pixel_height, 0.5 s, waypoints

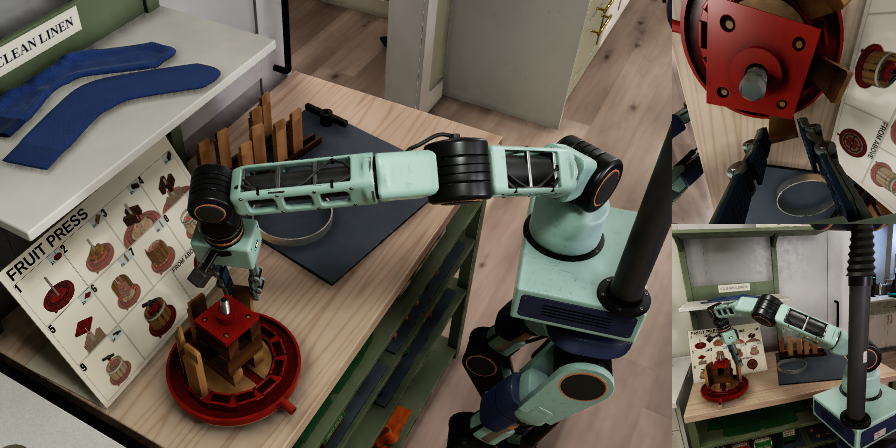R -167 966 874, 4 97 24, -98 0 18, 39. Base. Camera 1108, 0 68 73, 100 0 0

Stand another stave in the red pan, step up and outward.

R240270175497502502500 B500500500
